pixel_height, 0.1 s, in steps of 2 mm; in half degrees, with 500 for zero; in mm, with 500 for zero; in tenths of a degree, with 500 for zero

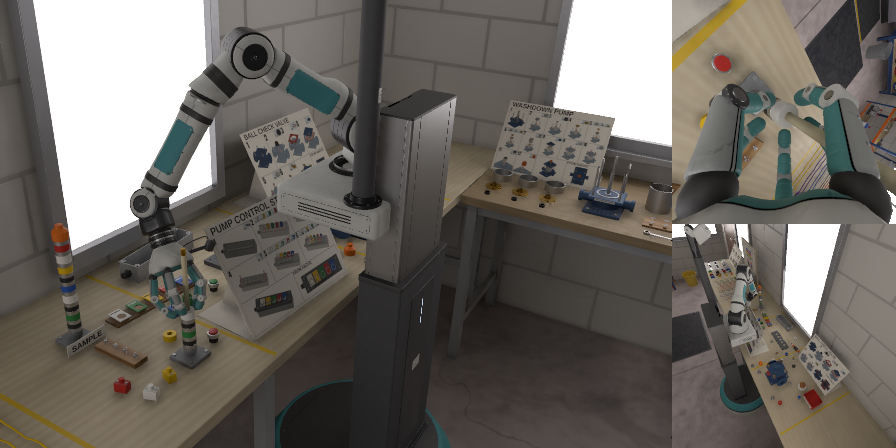R -308 829 1254, 37 82 -44, -57 -18 -80, 46, tips 0 -30 147, 31 -10 147, 20 26 146, -17 25 147, -31 -10 146. Base. Camera 1744, 2 43 90, 100 -4 0

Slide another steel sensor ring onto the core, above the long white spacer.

R184305458502500501499t500500500i499500500m499500500r500500500l502501501 B500500500
